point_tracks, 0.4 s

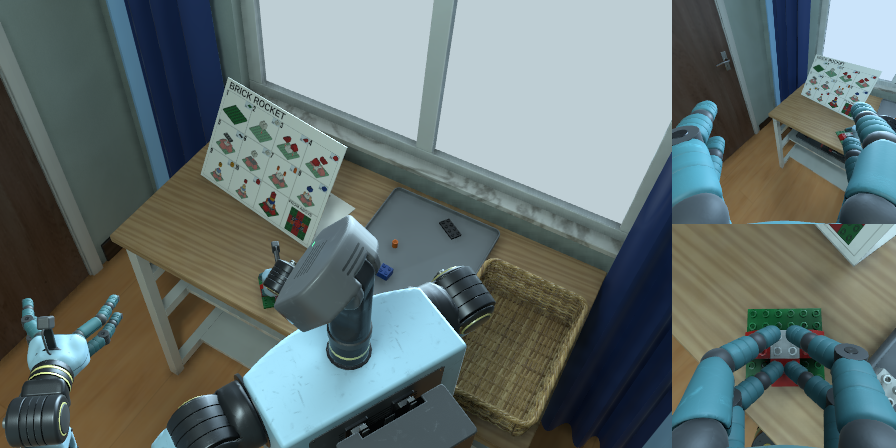R -140 142 1728, -12 11 99, 98 -16 14, 4, tips 19 -10 131, 19 9 131, -19 8 130, -19 -8 130. L -423 142 1129, -10 -56 82, 99 -3 10, 112, tips 19 66 131, 19 -66 131, -19 -66 131, -19 66 131. Base. Camera 1467, 0 -64 -76
0: (280.1, 279.6, 1.610)
1: (273.2, 281.9, 1.727)
2: (282.6, 280.2, 1.730)
3: (0.019, -0.010, 0.131)
4: (0.019, 0.009, 0.131)
5: (-0.019, 0.008, 0.130)
6: (-0.019, -0.008, 0.130)
10: (54.4, 365.6, 1.030)
11: (113.5, 309.6, 1.135)
12: (28.6, 313.1, 1.122)
13: (0.019, 0.066, 0.131)
14: (0.019, -0.066, 0.131)
15: (-0.019, -0.066, 0.131)
16: (-0.019, 0.066, 0.131)
base: (0.000, 0.000, 0.000)

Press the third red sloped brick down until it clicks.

0: (280.3, 279.1, 1.608)
1: (273.3, 281.7, 1.725)
2: (283.1, 280.0, 1.728)
3: (0.019, -0.010, 0.130)
4: (0.019, 0.010, 0.131)
5: (-0.019, 0.014, 0.133)
6: (-0.019, -0.013, 0.133)
10: (54.1, 365.2, 1.031)
11: (113.2, 309.3, 1.136)
12: (28.3, 312.8, 1.123)
